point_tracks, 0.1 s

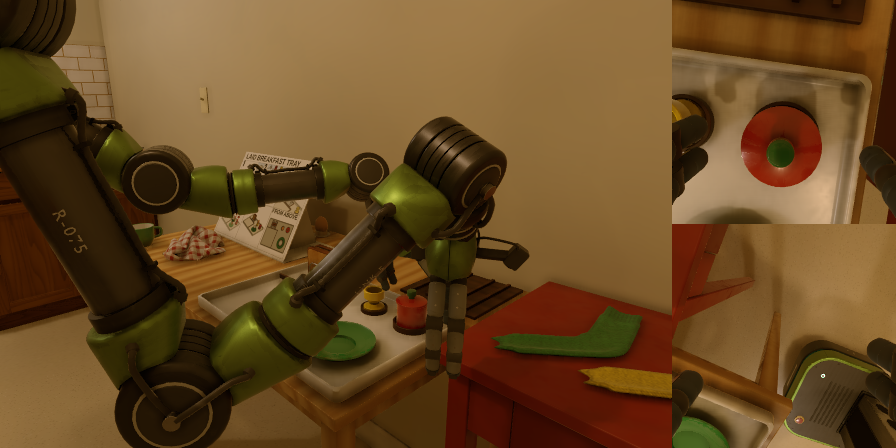R 137 140 570, 1 96 26, -27 26 -93, 106, tips 0 -62 145, 12 61 147, -12 61 146. L 145 125 868, 20 86 47, 70 22 -68, 99, tips 0 59 146, 12 -57 147, -12 -58 147. Base. Camera 1201, -2 -96 -27
0: (449.8, 243.7, 0.538)
1: (447.0, 313.0, 0.628)
2: (442.1, 362.7, 0.511)
3: (0.000, -0.062, 0.145)
4: (0.012, 0.061, 0.147)
5: (-0.012, 0.061, 0.146)
10: (403.6, 235.4, 0.811)
11: (438.2, 299.1, 0.827)
12: (387.2, 279.4, 0.909)
13: (0.000, 0.059, 0.146)
14: (0.012, -0.057, 0.147)
15: (-0.012, -0.058, 0.147)
base: (0.000, 0.000, 0.000)

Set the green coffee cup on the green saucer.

0: (449.7, 243.7, 0.538)
1: (446.9, 312.9, 0.629)
2: (442.0, 362.7, 0.511)
3: (0.000, -0.063, 0.145)
10: (403.5, 235.1, 0.812)
11: (438.9, 299.1, 0.827)
12: (386.5, 278.9, 0.910)
13: (0.000, 0.061, 0.146)
14: (0.012, -0.059, 0.147)
15: (-0.012, -0.059, 0.147)
